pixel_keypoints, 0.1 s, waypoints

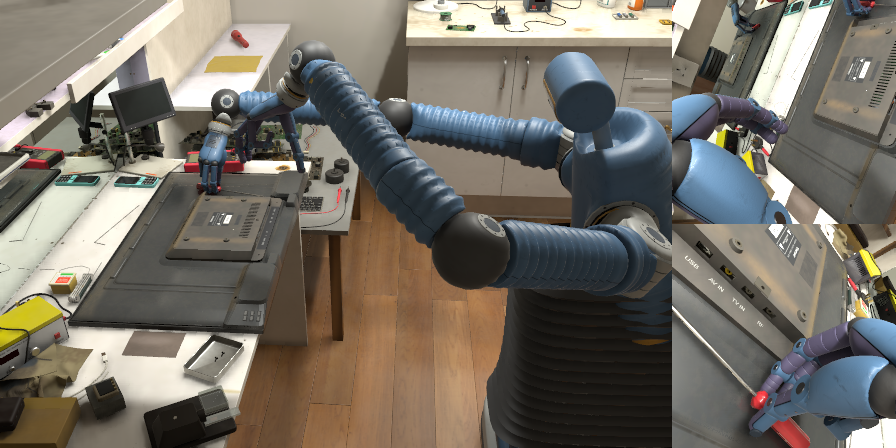R -343 -107 1934, -11 83 55, -28 50 -82, 15, tips 15 27 145, 23 57 142, 6 57 142, -9 36 58. L -130 -127 1395, -4 92 38, 86 22 -45, 116, tips 15 27 139, 24 -111 142, 6 -111 142, -9 -31 71. Camera 952, -3 -85 -52

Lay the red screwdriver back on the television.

R380387500381441497378445503t500511499i499495498m500495498r500500500 L437320500464415500410398500t500500500i500500500m500500500r500500501
